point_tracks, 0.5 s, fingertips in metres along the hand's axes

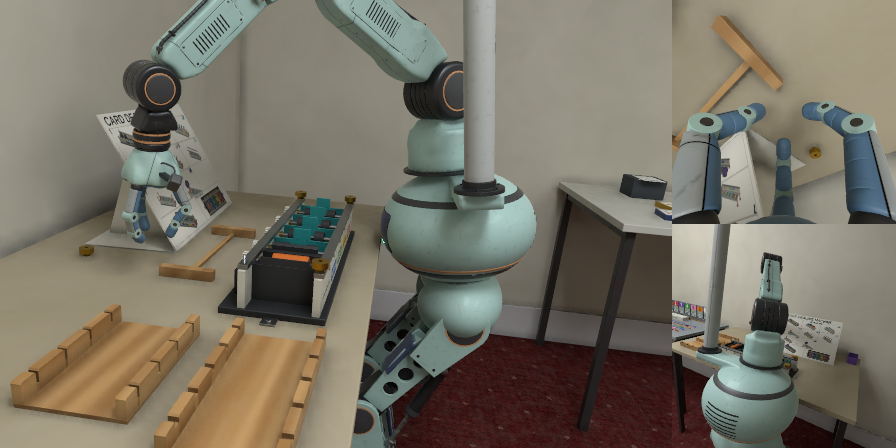R -329 10 907, -13 93 36, -97 -5 -22, 46, tips 0 -31 146, 27 15 147, -27 15 147. Base. Camera 368, 7 -96 -28
0: (150.8, 163.3, 0.864)
1: (169.9, 229.2, 0.914)
2: (131.1, 227.4, 0.900)
3 thumb: (0.000, -0.031, 0.146)
4 index: (0.027, 0.015, 0.147)
5 middle: (-0.027, 0.015, 0.147)
base: (0.000, 0.000, 0.000)

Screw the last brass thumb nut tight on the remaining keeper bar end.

0: (103.3, 169.3, 0.917)
1: (123.1, 229.8, 0.974)
2: (84.9, 229.5, 0.951)
